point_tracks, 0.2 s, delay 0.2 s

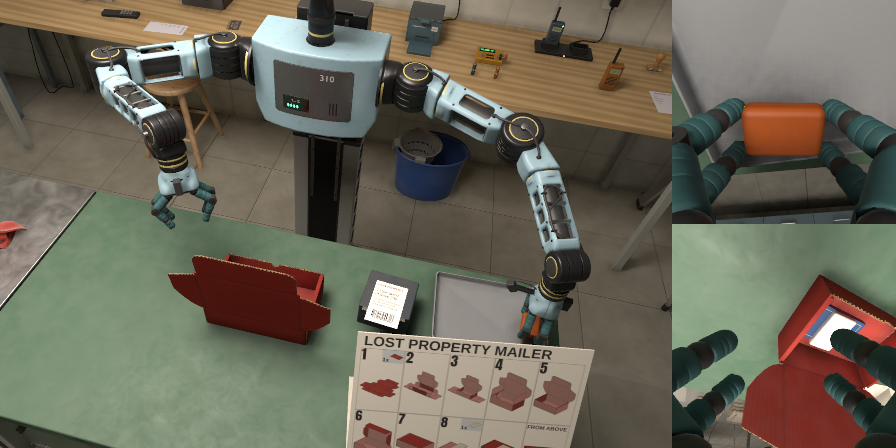R -332 -10 1156, 7 83 55, 96 -21 19, 60, tips 19 -38 120, 19 38 120, -19 37 120, -19 -38 120. L 458 235 1199, -5 68 74, 36 -68 64, 53, tips 19 34 130, 19 -35 131, -19 -35 131, -19 34 131. Base. Camera 1882, 5 -67 -74
0: (175.3, 171.6, 1.090)
1: (170.2, 222.3, 1.148)
2: (206.1, 215.0, 1.163)
3: (0.019, -0.038, 0.120)
4: (0.019, 0.038, 0.120)
5: (-0.019, 0.037, 0.120)
6: (-0.019, -0.038, 0.120)
10: (548.5, 293.8, 1.110)
11: (532.2, 310.9, 1.222)
12: (528.7, 335.9, 1.175)
13: (0.019, 0.034, 0.130)
14: (0.019, -0.035, 0.131)
15: (-0.019, -0.035, 0.131)
16: (-0.019, 0.034, 0.131)
base: (0.000, 0.000, 0.000)

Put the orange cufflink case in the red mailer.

0: (175.2, 171.1, 1.090)
1: (170.1, 221.8, 1.149)
2: (206.0, 214.5, 1.164)
6: (-0.019, -0.037, 0.120)
10: (524.3, 269.4, 1.056)
11: (508.9, 291.9, 1.163)
12: (505.7, 312.4, 1.125)
13: (0.019, 0.007, 0.123)
14: (0.019, 0.007, 0.115)
15: (-0.019, 0.007, 0.115)
16: (-0.019, -0.006, 0.116)
